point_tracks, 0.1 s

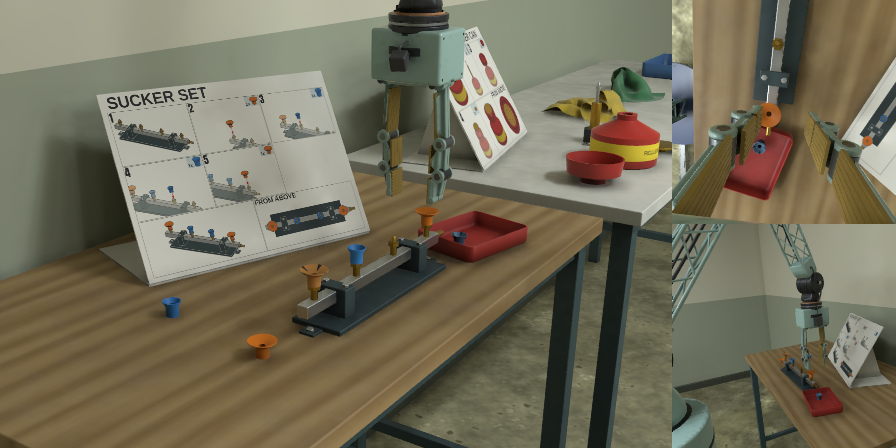R 123 -65 1402, 0 94 33, -83 -18 53, 60. Base. Camera 1370, 1 -95 -32
0: (415.4, 106.4, 1.363)
1: (436.1, 185.9, 1.381)
2: (391.6, 177.9, 1.424)
base: (0.000, 0.000, 0.000)

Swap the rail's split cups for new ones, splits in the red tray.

0: (386.0, 111.4, 1.335)
1: (406.6, 192.7, 1.352)
2: (362.1, 184.2, 1.395)
